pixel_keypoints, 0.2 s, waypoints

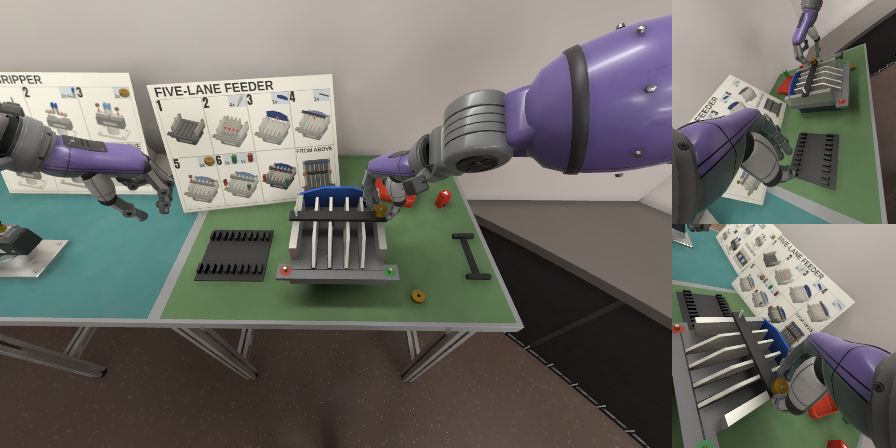R 85 -33 485, 1 65 76, -57 -63 53, 28, tips 14 26 124, 24 68 125, 6 68 125, -10 40 65. L -306 -25 423, 0 64 76, -77 49 -41, 16, tips 15 -32 124, 24 -62 125, 6 -62 125, -10 -41 65. Base. Head 0 50. Camera 504, 0 -64 -76

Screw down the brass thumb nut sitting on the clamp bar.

R555391499553480507536464493t500500500i500500500m500500500r500500501 L264381499301485497327468502t500500500i500500500m500500500r500500500
